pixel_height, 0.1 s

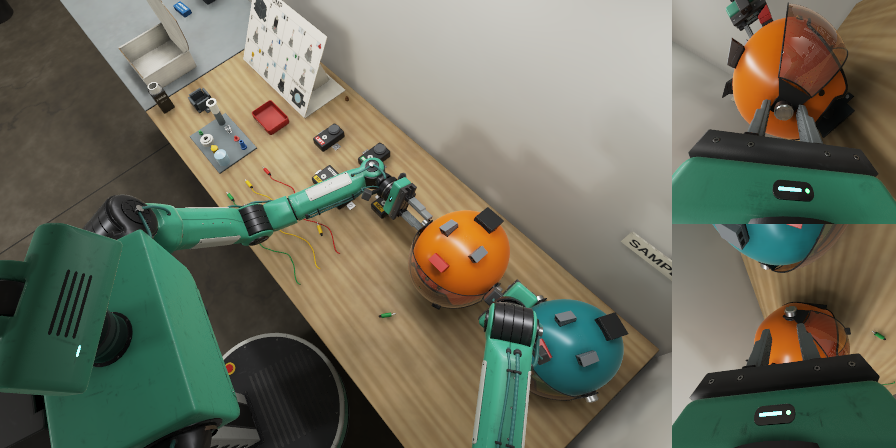R 256 950 280, 22 85 49, -68 49 -55, 38. L 109 1046 524, 62 0 -79, -31 92 -24, 39. Base. Camera 1205, -11 89 45, 99 12 0

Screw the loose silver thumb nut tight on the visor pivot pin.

R504297254 L422221158485500518500 B500500500
